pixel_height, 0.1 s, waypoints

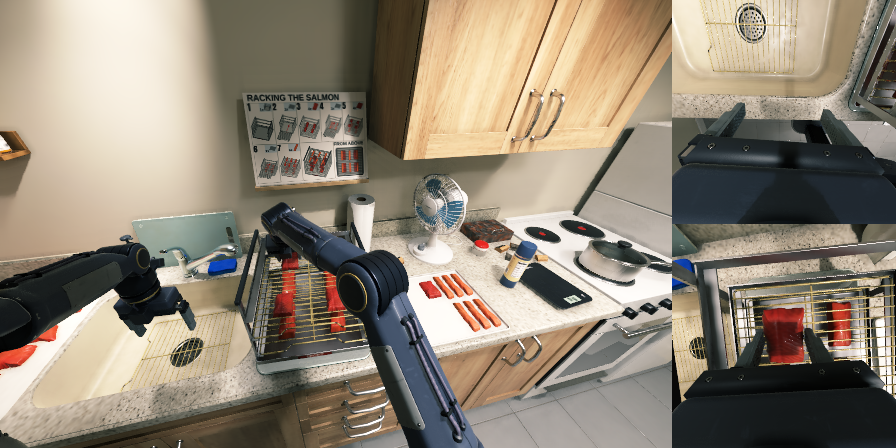R -157 498 583, -5 91 41, 99 -1 14, 58. L -432 530 343, 0 100 0, 99 0 14, 110. Base. Head -8 32. Camera 888, 0 53 85, 100 0 0

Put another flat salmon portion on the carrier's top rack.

R285263352501500500496 L166327358500500500500 B500500500 E499500
